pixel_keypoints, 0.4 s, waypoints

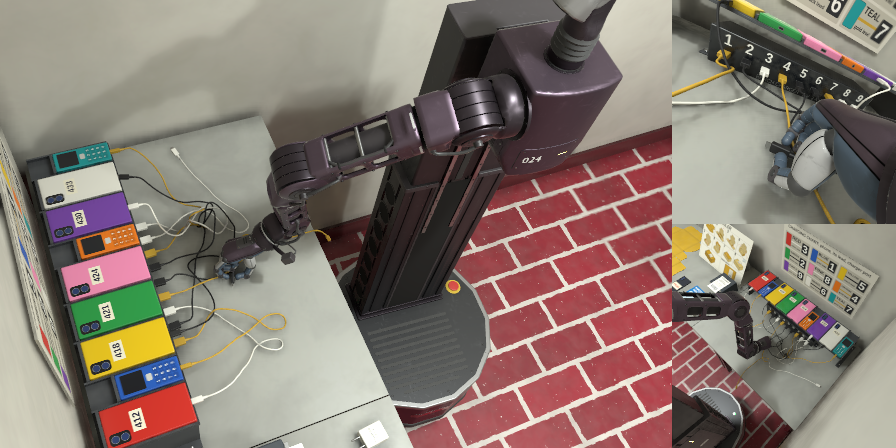R -228 120 1609, -26 75 60, -95 -8 -31, 4, tips 15 27 90, 15 52 92, 5 36 62, -8 34 55, -18 33 50. Base. Camera 1450, 12 -52 -84

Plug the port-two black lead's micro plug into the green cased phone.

R395514503404580501389580503t500500500i500500500m500501500l501500501 B499501500
